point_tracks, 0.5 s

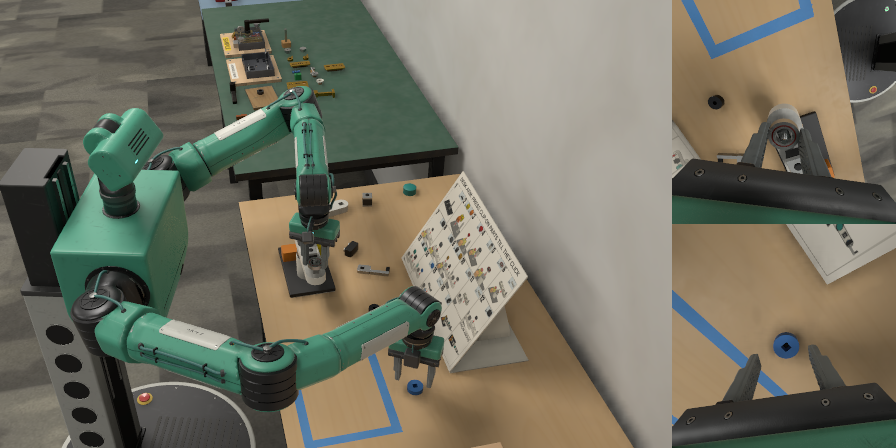R 172 338 1692, 1 80 60, 95 18 -26, 60. L -50 89 1848, 0 79 61, -95 -19 25, 37. Base. Camera 1325, -1 -80 -60
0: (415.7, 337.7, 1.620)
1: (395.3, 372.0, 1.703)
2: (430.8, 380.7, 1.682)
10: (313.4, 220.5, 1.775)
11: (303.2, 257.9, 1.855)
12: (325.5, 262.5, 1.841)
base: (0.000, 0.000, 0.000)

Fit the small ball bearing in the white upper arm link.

0: (415.7, 337.7, 1.620)
1: (395.2, 372.0, 1.703)
2: (430.8, 380.7, 1.682)
10: (313.2, 226.2, 1.785)
11: (310.3, 264.7, 1.860)
12: (318.1, 266.3, 1.855)
